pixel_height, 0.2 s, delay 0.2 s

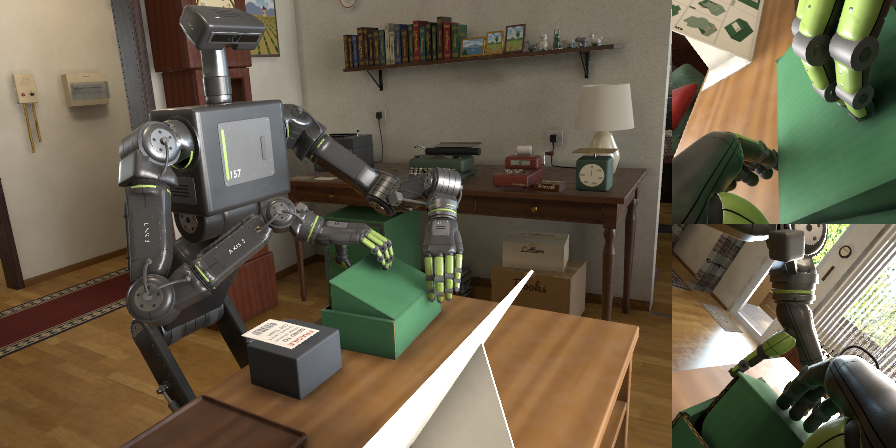R 48 382 1099, 45 89 -3, 89 -45 -9, 54, tips 16 12 124, 21 82 125, 4 80 125, -12 76 122, -28 78 109. L 176 425 1083, 0 100 -1, 22 1 98, 93, tips 15 7 124, 21 -100 125, 4 -101 125, -13 -101 122, -28 -100 105. Base. Camera 490, -2 25 97, 100 7 0

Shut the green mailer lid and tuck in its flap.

R363271095502501521496t500501500i500498500m499500500r500505500l500505500 L435285064500500500501t500500500i501499500m500501499r500499500l500499499 B500500500
